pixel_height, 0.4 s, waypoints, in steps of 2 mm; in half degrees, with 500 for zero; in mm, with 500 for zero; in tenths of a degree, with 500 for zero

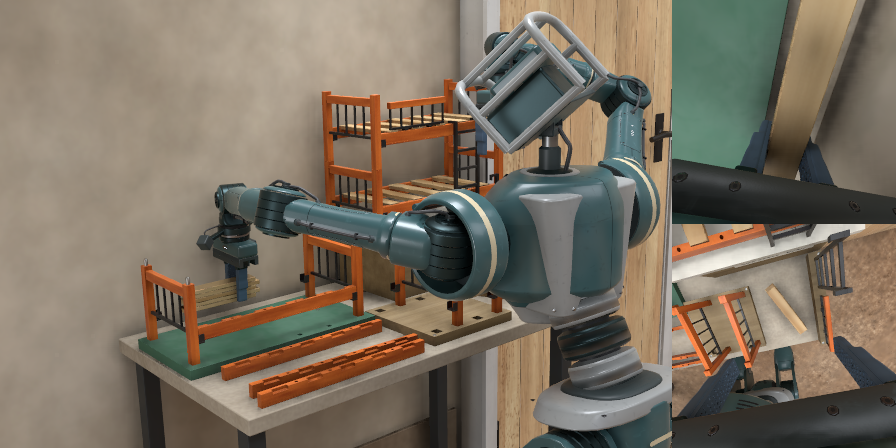R 345 285 1879, 0 100 -1, 79 0 61, 110. L -233 571 1805, -2 100 3, -61 -3 79, 29. Base. Camera 1406, -1 23 97, 100 4 0

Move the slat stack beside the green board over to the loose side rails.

R501145561500500500500 L272282443499500500489 B500500500
